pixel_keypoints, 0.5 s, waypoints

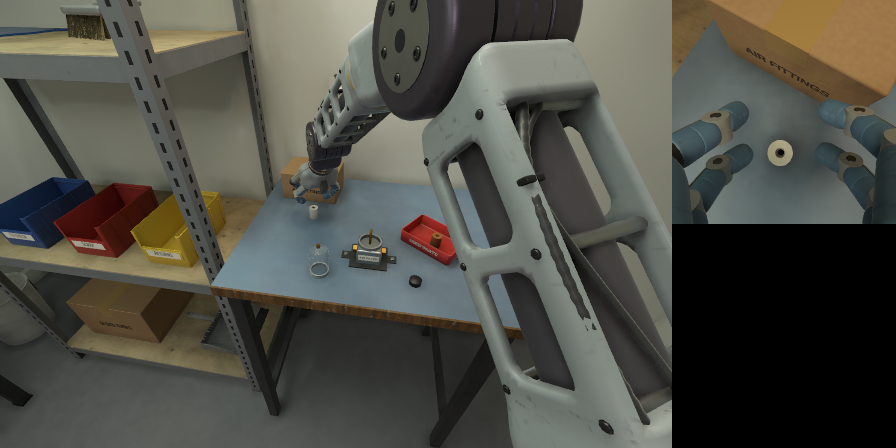R -63 -90 810, -19 31 93, 94 -21 26, 50, tips 19 -33 146, 18 33 146, -18 32 146, -18 -33 147. Camera 505, 0 -79 -61

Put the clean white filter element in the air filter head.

R481426510464458510485452507t500500500i500500500m500500500r500502500
